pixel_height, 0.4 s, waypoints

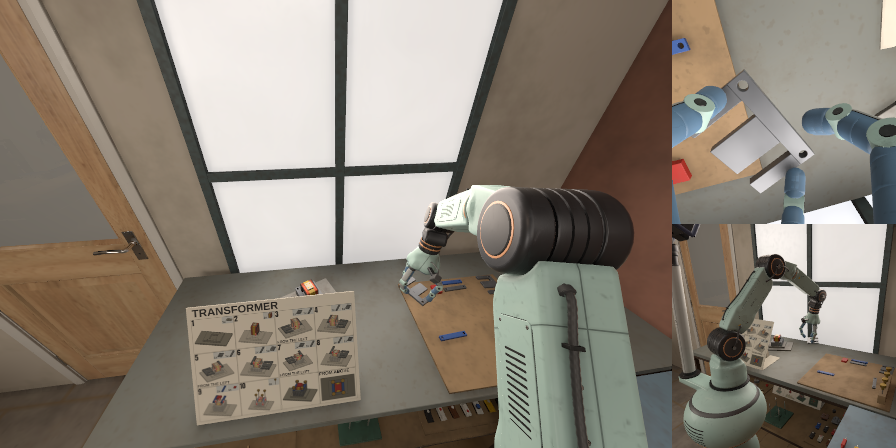R 242 555 491, -17 98 -11, -84 -8 53, 69, tips 0 -55 147, 20 12 142, -37 33 147. Base. Camera 734, 0 53 84, 100 0 0

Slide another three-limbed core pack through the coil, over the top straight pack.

R365271218500501501486t500517499i500500500m515480496 B500500500
